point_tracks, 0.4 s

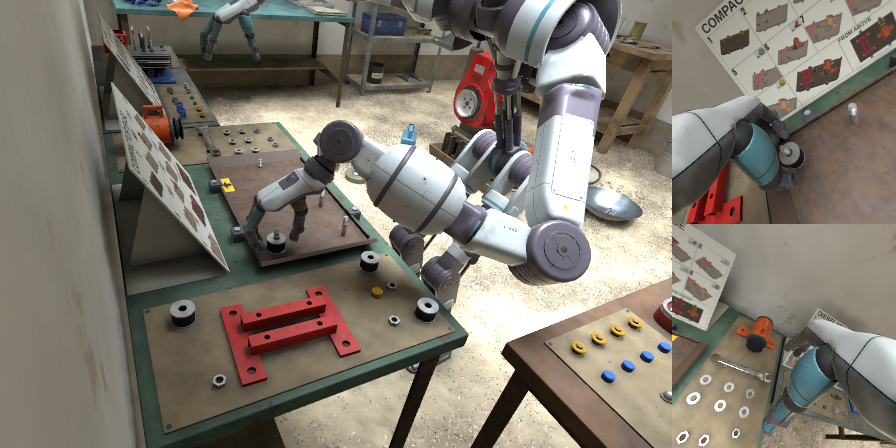R -311 -510 1280, -12 81 57, -94 8 -32, 119, tips 21 -14 152, 30 130 154, 6 130 155. L -128 27 923, -13 81 57, 90 -15 41, 57, tips 21 -19 153, 33 -96 154, 9 -97 154. Base. Camera 608, 12 -81 -57
0: (230.4, 9.0, 1.212)
1: (254.5, 54.0, 1.302)
2: (207.1, 52.0, 1.258)
3: (0.021, -0.014, 0.152)
4: (0.030, 0.130, 0.154)
5: (0.006, 0.130, 0.155)
10: (278.7, 187.9, 0.855)
11: (292.5, 232.8, 0.939)
12: (258.7, 238.6, 0.907)
13: (0.021, -0.019, 0.153)
14: (0.033, -0.096, 0.154)
15: (0.009, -0.097, 0.154)
base: (0.000, 0.000, 0.000)

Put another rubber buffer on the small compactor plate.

0: (230.4, 9.0, 1.212)
1: (254.5, 54.0, 1.302)
2: (207.1, 51.9, 1.258)
3: (0.021, -0.013, 0.152)
10: (285.8, 199.2, 0.787)
11: (300.1, 246.4, 0.871)
12: (263.9, 253.2, 0.840)
15: (0.009, -0.096, 0.154)
